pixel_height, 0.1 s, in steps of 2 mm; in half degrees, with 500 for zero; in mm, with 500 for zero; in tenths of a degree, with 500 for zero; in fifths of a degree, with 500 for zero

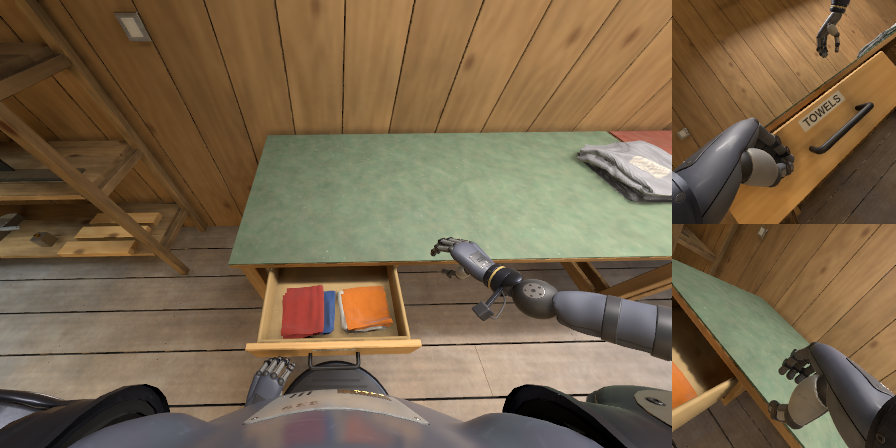R 295 561 304, -18 91 38, -40 -42 81, 41, tips 15 19 124, 21 74 125, 4 75 125, -13 75 122, -28 77 109. L -129 734 70, 29 69 66, -28 72 -63, 0, tips 15 -42 124, 21 -52 126, 4 -49 125, -12 -51 121, -28 -53 110. Base. Head 0 52. Camera 1452, 0 79 62, 100 0 0

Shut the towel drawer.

R440261445500500500500t500500500i500500500m500500500r500500500l500500500 L289366359500500500500t501496499i500503499m501500500r500500500l500500500 B500500500
